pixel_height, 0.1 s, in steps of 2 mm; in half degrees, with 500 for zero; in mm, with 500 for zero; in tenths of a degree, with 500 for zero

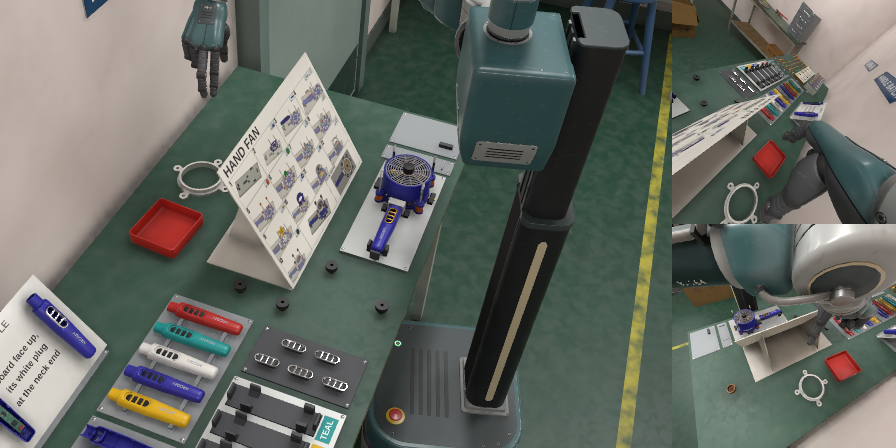R -189 896 1263, 0 100 0, -15 0 -99, 96, tips 16 -12 123, 24 101 126, 7 106 126, -10 41 66, -21 39 60. Base. Camera 1963, 4 72 69, 100 -5 0

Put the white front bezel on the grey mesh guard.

R215073534t500500500i500503499m500500500r500500500l500500500 B522466518
